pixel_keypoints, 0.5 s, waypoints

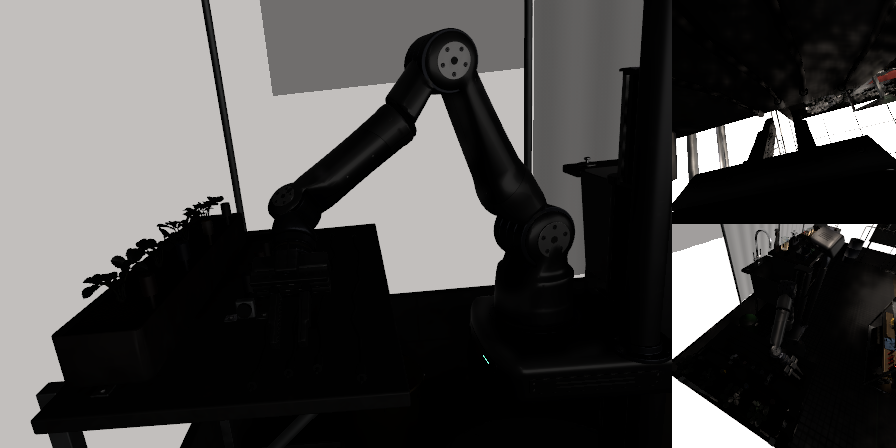R -63 151 628, 2 78 -62, 99 -9 -8, 27. Base. Camera 348, -11 -96 -27

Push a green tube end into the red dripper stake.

R456587497436704496470701497 B500500500
